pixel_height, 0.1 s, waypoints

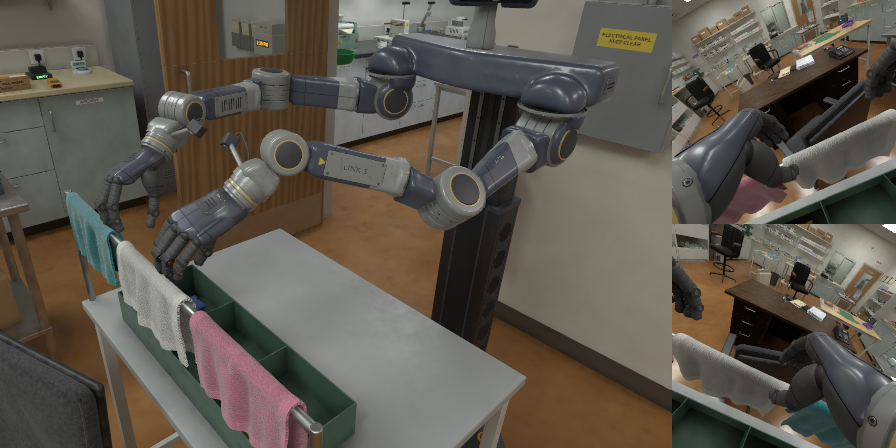R -352 431 805, 3 95 -32, -71 -21 -67, 43, tips 15 18 125, 21 75 126, 4 76 125, -12 76 122, -28 78 109. L -227 427 673, -32 94 5, 71 21 67, 43, tips 15 -18 124, 21 -76 126, 4 -76 125, -12 -77 121, -27 -78 109. Base. Camera 794, 2 46 89, 100 -4 0

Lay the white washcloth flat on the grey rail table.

R130231347500500500501t500500500i500500500m500500500r500500500l500501500 L179271349500500500499t500500500i500500500m500500500r500500500 B500500500
